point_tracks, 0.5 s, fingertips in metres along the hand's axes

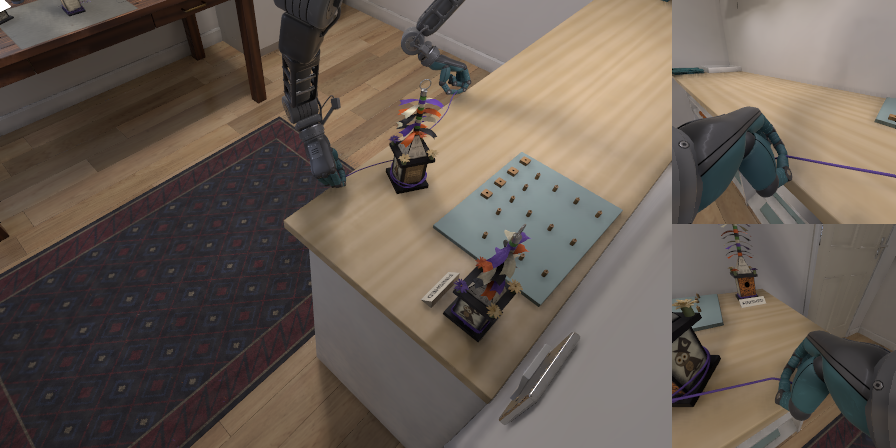R 22 -108 1099, 51 53 68, -3 79 -61, 0, tips 18 39 106, 20 49 107, 7 45 63, -11 43 56. L 388 -406 1340, 26 92 28, -96 28 -3, 0, tips 17 -39 105, 20 -48 107, 7 -45 63, -10 -43 56. Base. Camera 1612, 1 -62 -79
0: (318.6, 151.5, 1.018)
1: (343.4, 178.5, 1.105)
2: (343.3, 184.2, 1.093)
3 thumb: (0.018, 0.039, 0.106)
4 index: (0.020, 0.049, 0.107)
5 middle: (0.007, 0.045, 0.063)
6 ring: (-0.011, 0.043, 0.056)
10: (450.7, 55.4, 1.306)
11: (454.7, 95.5, 1.339)
12: (460.7, 93.8, 1.340)
13 thumb: (0.017, -0.039, 0.105)
14 index: (0.020, -0.048, 0.107)
15 middle: (0.007, -0.045, 0.063)
16 ring: (-0.010, -0.043, 0.056)
base: (0.000, 0.000, 0.000)

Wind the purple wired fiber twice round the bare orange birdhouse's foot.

0: (328.5, 171.2, 0.987)
1: (346.5, 187.4, 1.095)
2: (349.9, 193.1, 1.086)
3 thumb: (0.019, 0.047, 0.102)
4 index: (0.022, 0.041, 0.101)
10: (449.5, 53.2, 1.315)
11: (448.1, 93.7, 1.350)
12: (454.4, 92.9, 1.350)
13 thumb: (0.018, -0.047, 0.101)
14 index: (0.021, -0.041, 0.102)
